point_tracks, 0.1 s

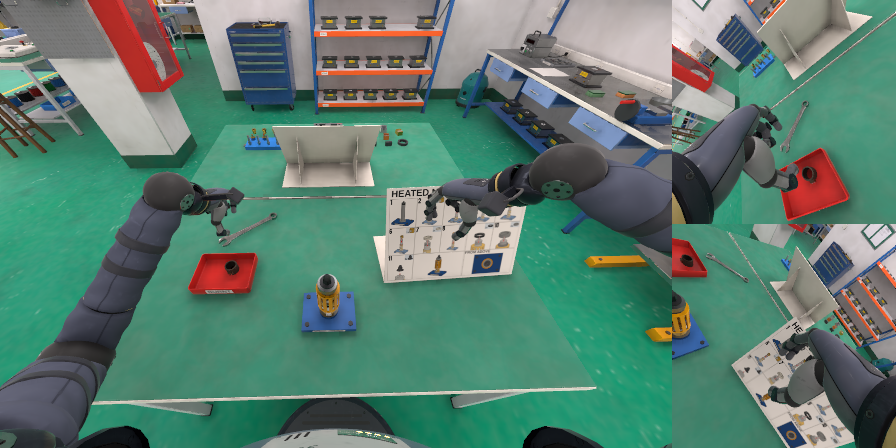R 233 0 508, -1 67 74, -50 -65 58, 52, tips 15 13 124, 23 80 125, 7 81 125, -10 40 66, -21 39 60. L -280 -6 625, -1 65 76, 4 76 -65, 40, tips 15 -9 116, 15 -84 116, 6 -44 74, -10 -40 66, -22 -40 59. Base. Head 0 48. Camera 685, 0 -67 -74
0: (466.5, 178.1, 0.419)
1: (456.3, 234.4, 0.487)
2: (430.8, 212.7, 0.529)
3: (0.015, 0.013, 0.124)
4: (0.023, 0.080, 0.125)
5: (0.007, 0.081, 0.125)
6: (-0.010, 0.040, 0.066)
7: (-0.021, 0.039, 0.060)
10: (212.3, 185.9, 0.534)
11: (226.8, 229.5, 0.606)
12: (232.5, 212.6, 0.645)
13: (0.015, -0.009, 0.116)
14: (0.015, -0.084, 0.116)
15: (0.006, -0.044, 0.074)
16: (-0.010, -0.040, 0.066)
17: (-0.022, -0.040, 0.059)
base: (0.000, 0.000, 0.000)
head: (0.001, 0.837)

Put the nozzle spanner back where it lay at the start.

0: (466.4, 178.1, 0.419)
1: (456.3, 234.4, 0.487)
2: (430.7, 212.7, 0.529)
4: (0.023, 0.081, 0.126)
7: (-0.021, 0.039, 0.059)
10: (207.2, 181.9, 0.500)
11: (222.0, 229.1, 0.569)
12: (230.6, 211.6, 0.609)
13: (0.015, -0.010, 0.115)
14: (0.015, -0.085, 0.116)
17: (-0.021, -0.040, 0.059)
